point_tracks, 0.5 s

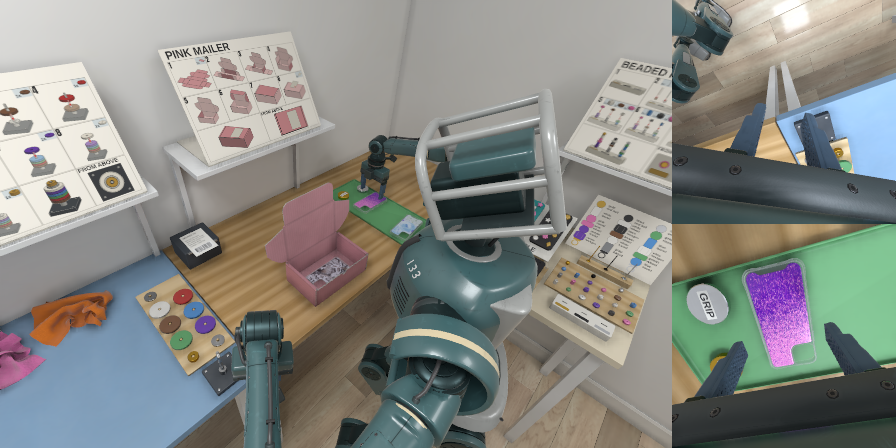R 148 -137 1400, -6 76 65, 70 49 -52, 87. L -152 331 711, -13 73 67, -98 3 -22, 40. Base. Camera 1663, 5 -76 -65
0: (374.7, 164.7, 1.323)
1: (361.3, 184.3, 1.428)
2: (380.8, 195.8, 1.373)
10: (261.9, 353.4, 0.631)
11: (247.8, 382.4, 0.704)
12: (277.2, 378.7, 0.718)
base: (0.000, 0.000, 0.000)

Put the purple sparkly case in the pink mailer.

0: (373.1, 175.3, 1.353)
1: (360.1, 193.8, 1.458)
2: (379.1, 205.4, 1.403)
